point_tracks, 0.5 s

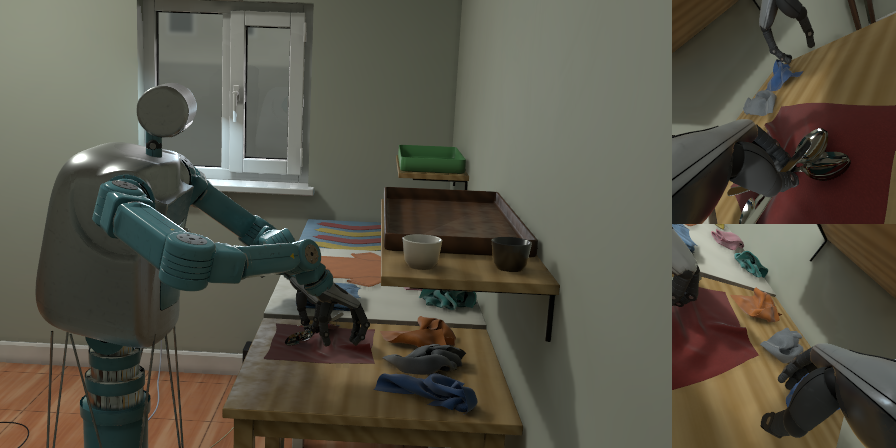R 10 251 1811, -3 98 20, 93 -5 36, 47, tips 15 16 125, 21 78 126, 4 78 125. L -61 259 2052, -3 98 21, -87 -13 48, 2, tips 15 -38 125, 21 -53 126, 4 -56 125. Base. Camera 710, 4 -98 -21
0: (341.5, 284.9, 1.787)
1: (325.5, 339.1, 1.799)
2: (353.7, 336.1, 1.824)
3: (0.015, 0.016, 0.125)
4: (0.021, 0.078, 0.126)
5: (0.004, 0.078, 0.125)
10: (311.7, 280.8, 2.027)
11: (306.6, 326.4, 2.057)
12: (314.2, 328.2, 2.047)
13: (0.015, -0.038, 0.125)
14: (0.021, -0.053, 0.126)
15: (0.004, -0.056, 0.125)
base: (0.000, 0.000, 0.000)

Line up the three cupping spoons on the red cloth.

0: (341.5, 284.9, 1.787)
1: (325.4, 339.1, 1.799)
2: (353.7, 336.1, 1.824)
4: (0.021, 0.077, 0.126)
5: (0.004, 0.078, 0.126)
10: (310.2, 282.4, 2.014)
11: (305.0, 328.6, 2.042)
12: (312.6, 329.7, 2.036)
13: (0.015, -0.039, 0.124)
14: (0.021, -0.051, 0.125)
